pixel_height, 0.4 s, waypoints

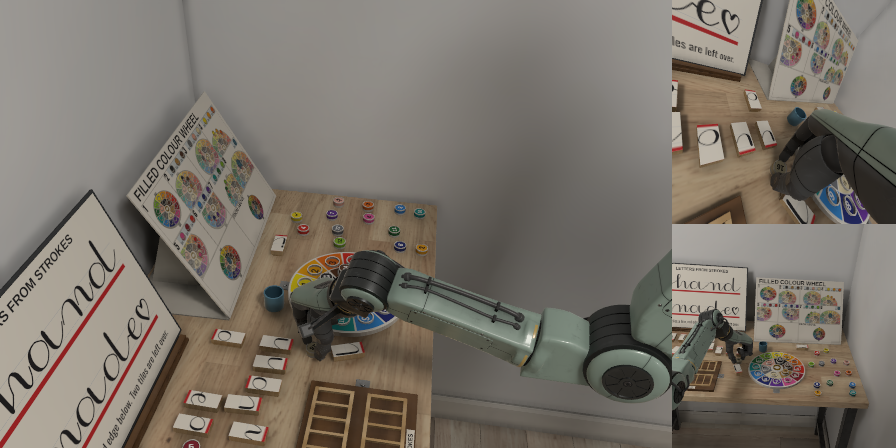R -23 791 731, 0 100 0, -53 0 85, 10, tips 19 36 149, 20 77 151, 8 53 90, -13 49 80. Base. Camera 815, 1 59 81, 100 -2 0

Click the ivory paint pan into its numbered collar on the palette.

R321318068500500500490t501511496i502486495m500499495r500500495 B500500500
